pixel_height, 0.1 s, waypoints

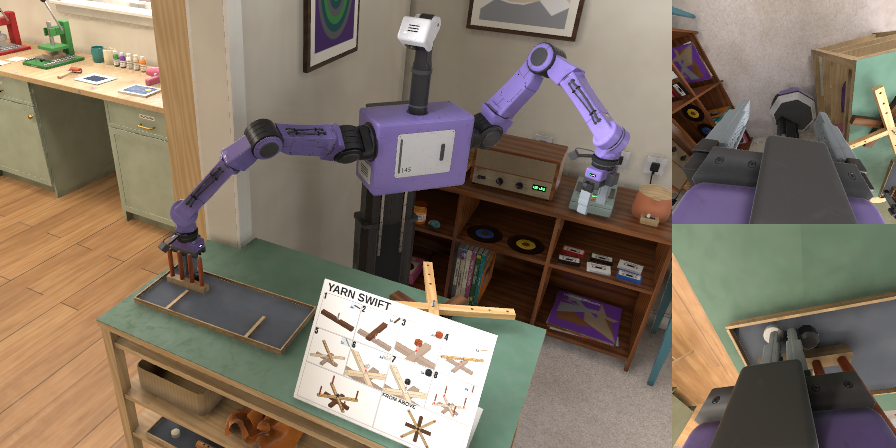R -424 1047 1501, 0 100 -1, 90 0 -43, 12. L 781 773 1504, 0 100 0, -78 0 -63, 94. Base. Camera 1075, 2 50 87, 100 -3 0

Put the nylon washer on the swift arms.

R188270026501500500501 L591203303500501499500 B500500500
